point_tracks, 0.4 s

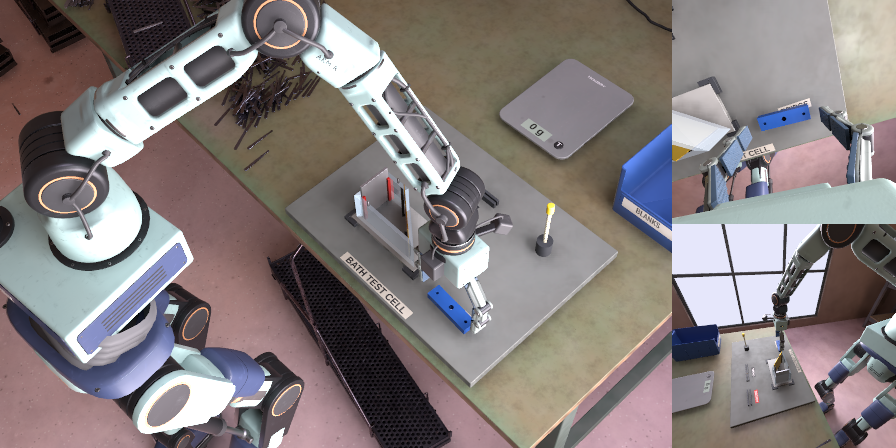R 189 122 1392, 10 56 82, 60 63 -50, 114. Camera 1290, -9 -56 -82
0: (451.6, 258.7, 1.293)
1: (423.9, 270.7, 1.425)
2: (478.6, 325.6, 1.358)

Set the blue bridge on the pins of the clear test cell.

0: (452.0, 266.7, 1.313)
1: (432.2, 285.6, 1.435)
2: (470.0, 323.8, 1.388)
